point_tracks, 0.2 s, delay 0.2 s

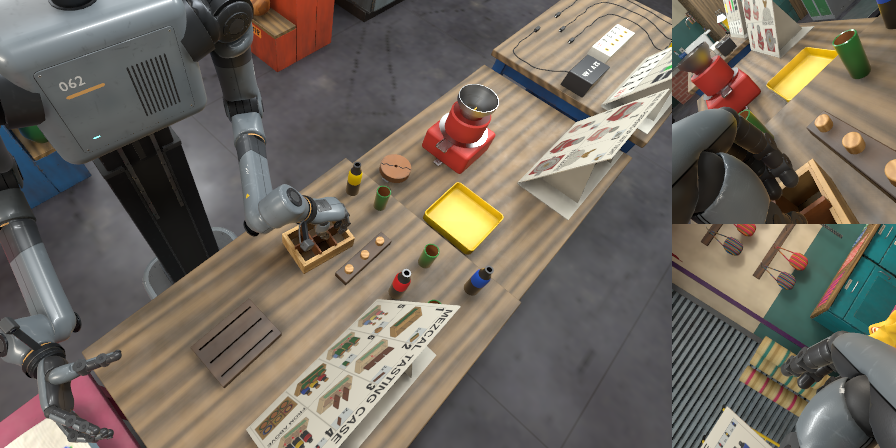R -388 283 684, 100 -6 -3, 3 86 -51, 96, tips 17 -13 122, 29 106 123, 6 107 125, -18 107 121. L -8 18 1032, 3 48 87, -85 47 -24, 21, tips 16 -28 123, 25 -65 125, 6 -65 125, -13 -40 67. Camera 979, 8 -51 -86
0: (34.2, 394.6, 0.688)
1: (112.5, 356.2, 0.713)
2: (94.5, 430.3, 0.654)
3: (0.017, -0.013, 0.122)
4: (0.029, 0.106, 0.123)
5: (0.006, 0.107, 0.125)
6: (-0.018, 0.107, 0.121)
10: (330.0, 205.5, 0.927)
11: (324.9, 234.0, 1.027)
12: (338.5, 226.4, 1.037)
13: (0.016, -0.028, 0.123)
14: (0.025, -0.065, 0.125)
15: (0.006, -0.065, 0.125)
16: (-0.013, -0.040, 0.067)

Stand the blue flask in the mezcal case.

0: (34.3, 394.8, 0.687)
1: (112.6, 356.2, 0.714)
2: (94.7, 430.3, 0.654)
4: (0.029, 0.106, 0.124)
10: (360.5, 203.5, 0.912)
11: (348.9, 239.8, 1.001)
12: (373.0, 226.2, 1.020)
13: (0.017, -0.012, 0.124)
14: (0.026, -0.081, 0.125)
15: (0.006, -0.081, 0.125)
